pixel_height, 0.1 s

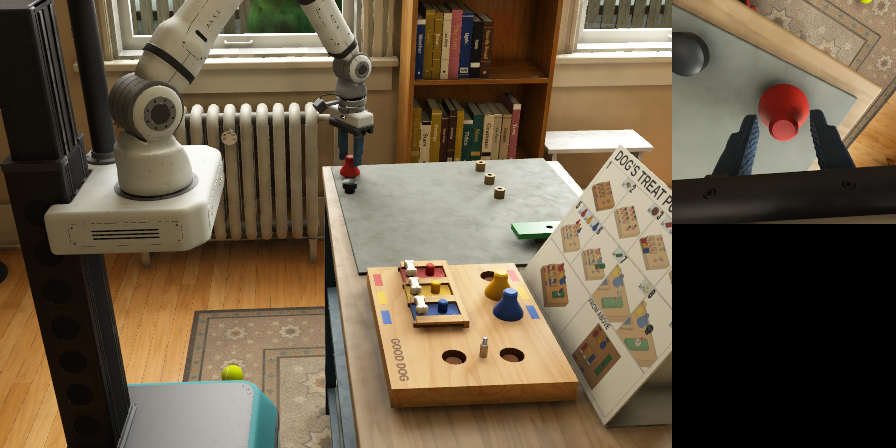R 35 696 1738, -1 100 0, -61 0 79, 44. Base. Camera 751, 0 45 89, 100 0 0

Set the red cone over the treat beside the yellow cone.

R349156055500500500460 B500500500
